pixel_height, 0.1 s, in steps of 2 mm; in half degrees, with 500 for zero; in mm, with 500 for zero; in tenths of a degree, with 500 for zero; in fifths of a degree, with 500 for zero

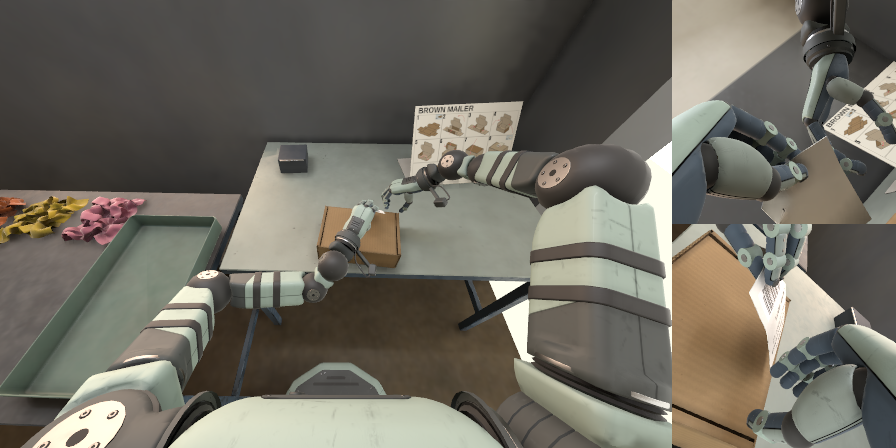R 178 510 459, -6 100 -4, -93 -4 38, 31, tips 13 17 104, 18 61 105, 3 61 105, -10 62 103. L 103 475 412, 42 49 76, -25 87 -42, 0, tips 13 -37 104, 18 -46 105, 3 -44 104, -10 -40 101. Base. Head 0 52. Camera 1433, 0 79 61, 100 0 0

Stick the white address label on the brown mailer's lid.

R393206462500500500501t500500501i500500500m500500500r500500500 L372211479500500500501t500486494i499508497m501506497r500500500 B500500500
